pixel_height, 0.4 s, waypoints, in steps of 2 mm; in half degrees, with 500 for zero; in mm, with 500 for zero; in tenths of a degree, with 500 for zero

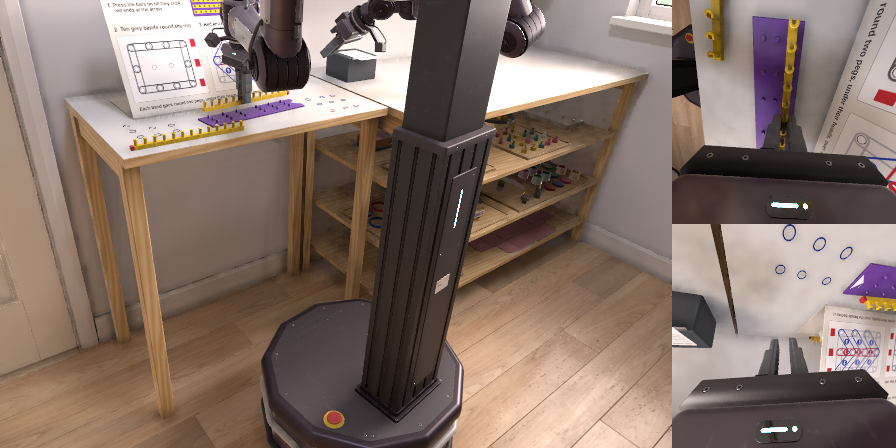R -4 299 1437, -62 70 37, -51 0 -86, 14. L -202 377 1228, 0 100 0, -70 0 71, 9. Base. Camera 1216, 3 51 86, 100 -7 0

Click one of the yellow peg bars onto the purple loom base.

R327051458500500500500 L243099417500500500491 B500500500
